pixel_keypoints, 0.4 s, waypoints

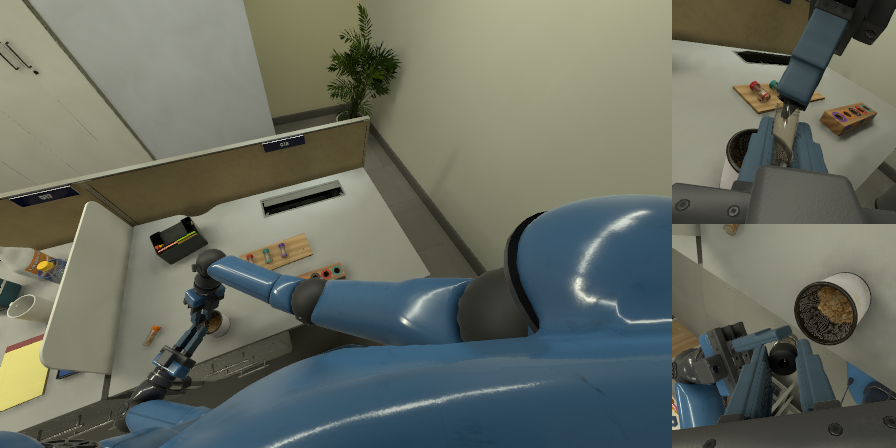R -420 290 721, -38 83 41, 52 -18 84, 26. L -433 333 733, 38 -70 60, 92 22 -33, 22. Base. Camera 923, 0 -56 -83

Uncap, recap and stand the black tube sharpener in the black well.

R369598505358643511369635500 L330715502366658508357652496 B500500500
